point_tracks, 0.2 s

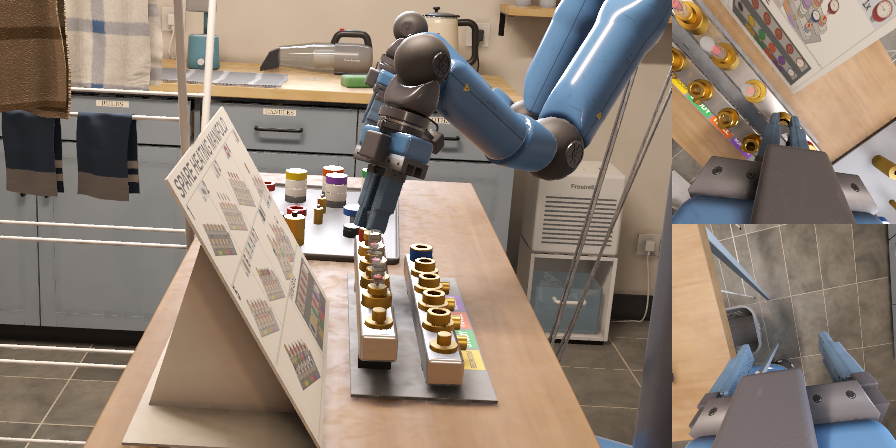R 74 -222 2268, -39 89 25, 2 -26 96, 94. L 47 -3 1380, -30 95 3, -64 -23 73, 14. Base. Camera 1338, 5 -96 -27
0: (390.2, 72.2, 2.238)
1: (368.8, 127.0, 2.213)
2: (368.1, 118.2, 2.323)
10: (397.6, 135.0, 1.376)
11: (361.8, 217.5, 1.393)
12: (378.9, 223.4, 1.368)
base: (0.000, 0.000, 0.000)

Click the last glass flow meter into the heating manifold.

0: (390.1, 72.2, 2.238)
1: (368.7, 127.0, 2.213)
2: (368.0, 118.2, 2.323)
10: (397.2, 141.3, 1.378)
11: (364.8, 224.8, 1.390)
12: (374.9, 228.3, 1.375)
